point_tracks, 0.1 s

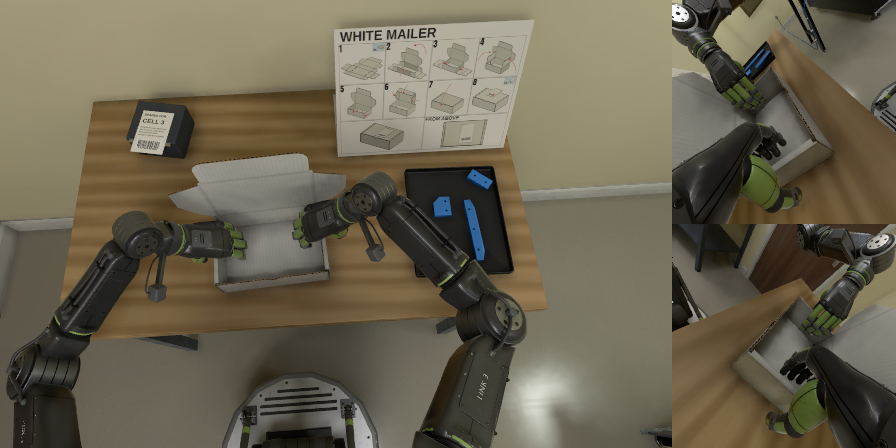R -28 32 935, 2 26 97, -98 21 -4, 56, tips 15 11 124, 21 81 125, 4 82 125, -13 82 121, -28 84 109. L -252 71 922, -9 27 96, -98 13 -13, 60, tips 15 -12 124, 22 -92 125, 4 -81 125, -12 -82 121, -27 -85 109. Base. Camera 938, 0 -36 -93
0: (319.5, 223.7, 0.819)
1: (339.1, 234.0, 0.936)
2: (305.7, 241.1, 0.933)
3: (0.015, 0.011, 0.124)
4: (0.021, 0.081, 0.125)
5: (0.004, 0.082, 0.125)
6: (-0.013, 0.082, 0.121)
7: (-0.028, 0.084, 0.109)
10: (208.4, 243.5, 0.807)
11: (200.5, 258.4, 0.917)
12: (237.9, 253.2, 0.927)
13: (0.015, -0.012, 0.124)
14: (0.022, -0.092, 0.125)
15: (0.004, -0.081, 0.125)
16: (-0.012, -0.082, 0.121)
17: (-0.027, -0.085, 0.109)
base: (0.000, 0.000, 0.000)

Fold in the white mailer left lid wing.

0: (313.5, 221.5, 0.785)
1: (339.7, 236.3, 0.896)
2: (304.7, 241.4, 0.901)
3: (0.015, 0.012, 0.124)
6: (-0.013, 0.083, 0.121)
7: (-0.028, 0.085, 0.109)
10: (192.7, 240.7, 0.768)
11: (194.5, 259.8, 0.881)
12: (229.8, 250.4, 0.885)
14: (0.021, -0.083, 0.126)
16: (-0.012, -0.083, 0.121)
